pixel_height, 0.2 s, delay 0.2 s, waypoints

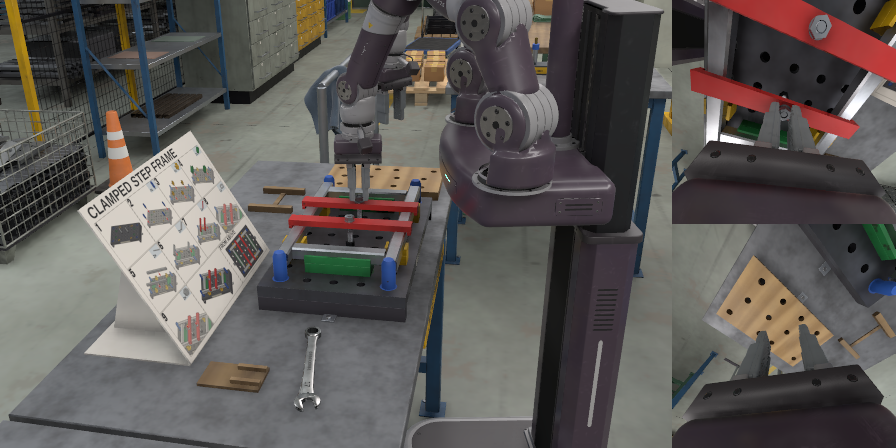R 119 464 1686, 0 100 0, -76 0 -65, 42. L 30 540 1374, 0 100 0, -100 0 5, 16. Base. Camera 643, -1 40 91, 100 3 0

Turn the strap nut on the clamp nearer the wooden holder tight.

R390115180 L358193103499599501492 B500500500
